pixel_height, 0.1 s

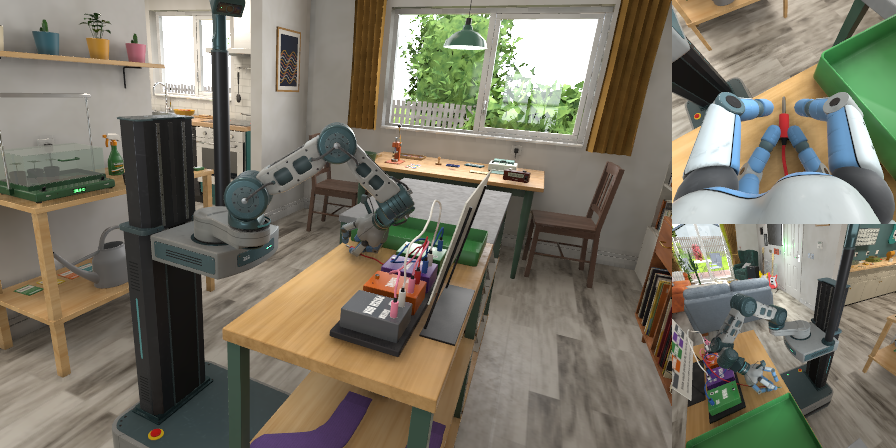R 91 493 1324, -39 70 59, 87 50 -3, 33, tips 0 -32 157, 32 0 157, 0 19 155, -19 0 156. Base. Camera 517, 2 31 95, 100 -6 0

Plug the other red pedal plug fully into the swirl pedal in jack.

R354245023500500500485t500500500i500500500m500490495r505500498 B500500500
